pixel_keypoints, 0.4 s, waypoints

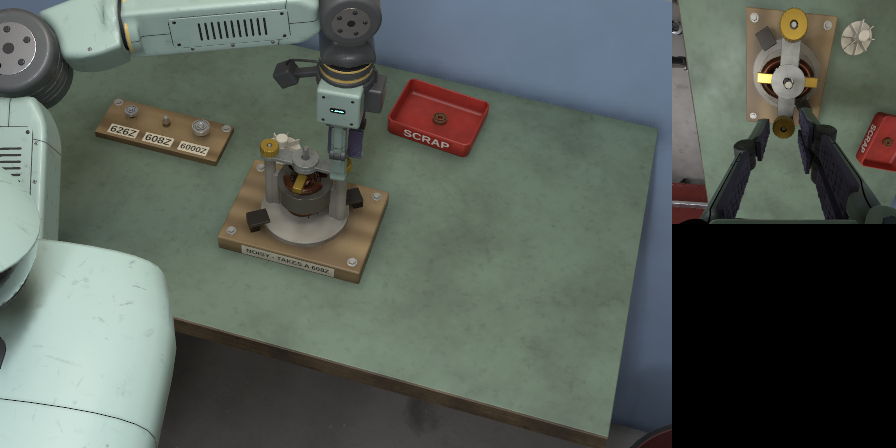R 8 -86 1368, -3 63 77, 21 -75 62, 32. Base. Camera 1166, 3 -63 -78

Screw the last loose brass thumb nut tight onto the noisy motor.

R508294500495409505515386495 B499500500
